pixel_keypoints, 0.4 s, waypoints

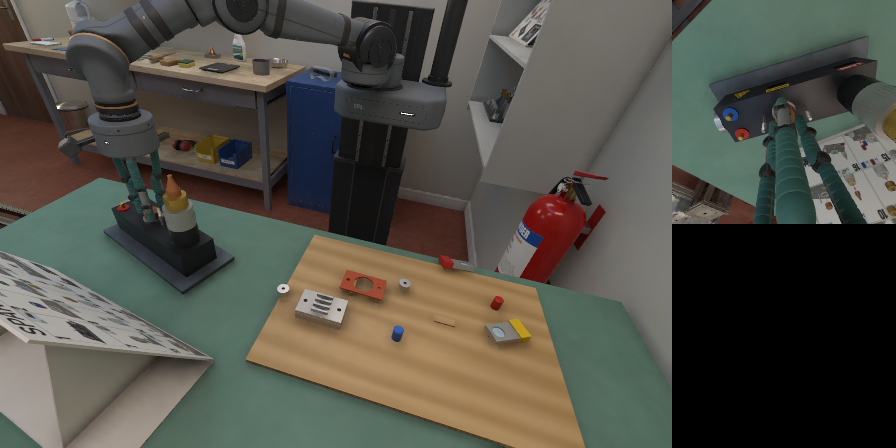R -399 -33 679, -8 80 59, 99 14 -6, 31. Base. Camera 507, 8 -80 -60

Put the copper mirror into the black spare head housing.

R300403506306477505325481506 B500500500
